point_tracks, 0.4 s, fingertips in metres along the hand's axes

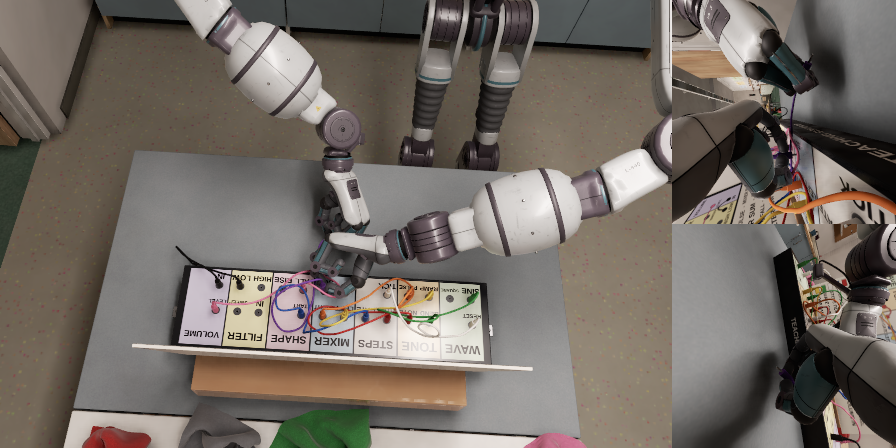R -14 33 1275, -46 67 58, 60 72 -35, 0, tips 23 43 133, 27 70 135, 9 56 78. L -30 128 1165, -58 79 20, 76 61 -22, 0, tips 23 -44 134, 31 -68 137, 9 -56 79. Base. Camera 1194, 3 -43 -90
0: (354.8, 200.1, 1.205)
1: (325.9, 234.8, 1.279)
2: (331.4, 241.4, 1.272)
3 thumb: (0.023, 0.043, 0.133)
4 index: (0.027, 0.070, 0.135)
5 middle: (0.009, 0.056, 0.078)
10: (355.0, 239.7, 1.141)
11: (323.7, 289.7, 1.163)
12: (316.2, 283.4, 1.167)
13 thumb: (0.023, -0.044, 0.134)
14 index: (0.031, -0.068, 0.137)
15 middle: (0.009, -0.056, 0.079)
base: (0.000, 0.000, 0.000)

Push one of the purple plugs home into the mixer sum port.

0: (347.3, 203.1, 1.215)
1: (321.7, 234.8, 1.297)
2: (326.8, 241.6, 1.290)
3 thumb: (0.026, 0.049, 0.130)
4 index: (0.028, 0.064, 0.132)
10: (355.2, 240.3, 1.141)
11: (324.0, 290.3, 1.163)
12: (316.5, 284.0, 1.168)
13 thumb: (0.026, -0.054, 0.129)
14 index: (0.030, -0.056, 0.130)
15 middle: (0.009, -0.056, 0.078)
